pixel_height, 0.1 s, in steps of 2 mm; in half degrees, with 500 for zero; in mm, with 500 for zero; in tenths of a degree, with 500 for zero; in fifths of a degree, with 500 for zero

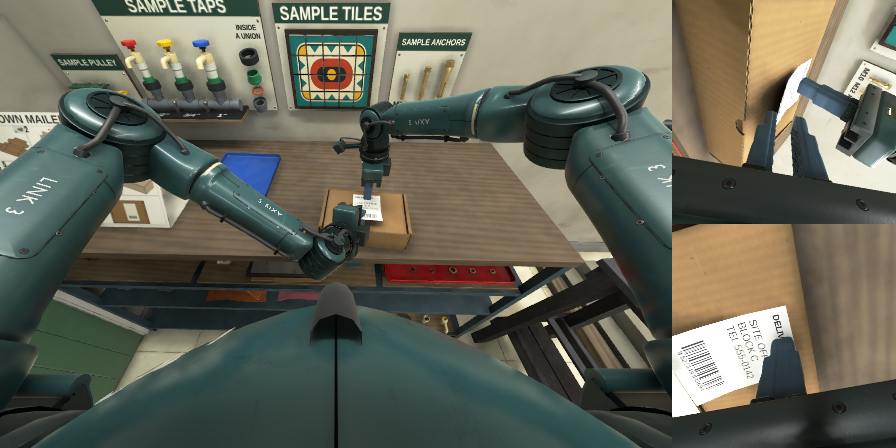R 89 427 468, 0 100 -1, 10 1 100, 0. L 59 407 362, 39 45 80, 5 -88 47, 16. Base. Head 0 50. Camera 1311, 0 76 64, 100 0 0

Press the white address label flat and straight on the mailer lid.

R366195440500500500501 L360224452503500500492 B500500500
